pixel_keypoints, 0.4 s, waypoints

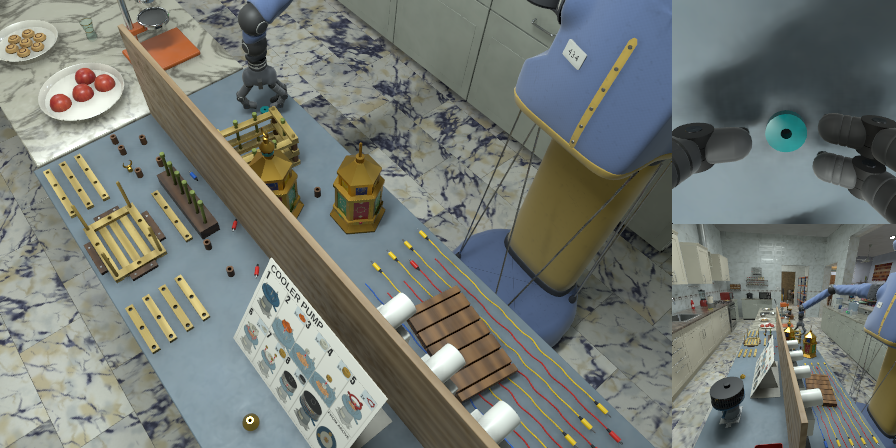R -249 -407 1938, 0 55 83, 99 -12 8, 43, tips 0 -34 159, 15 32 160, -15 32 160. Base. Camera 2202, 0 -56 -83

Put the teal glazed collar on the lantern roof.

R425293511418333510439330511t500500500i500500500m500500500
